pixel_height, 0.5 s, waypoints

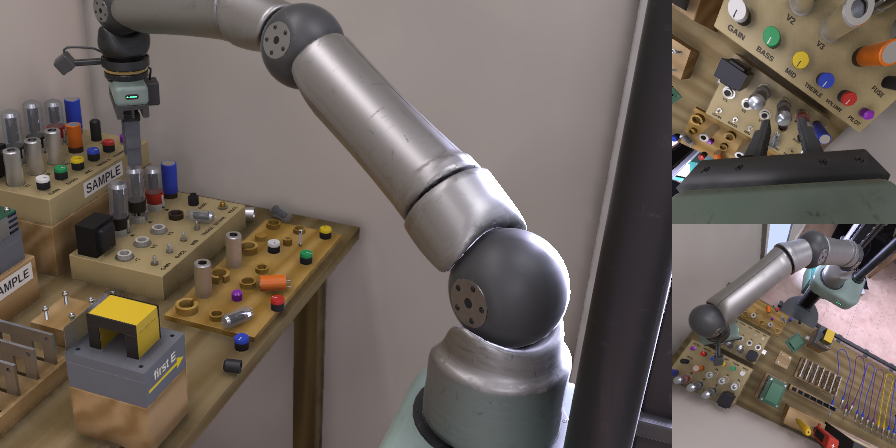R -300 501 1243, 0 100 0, -32 0 95, 38. Camera 660, 1 44 90, 100 -3 0

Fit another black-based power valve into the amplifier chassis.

R134174121500500500500
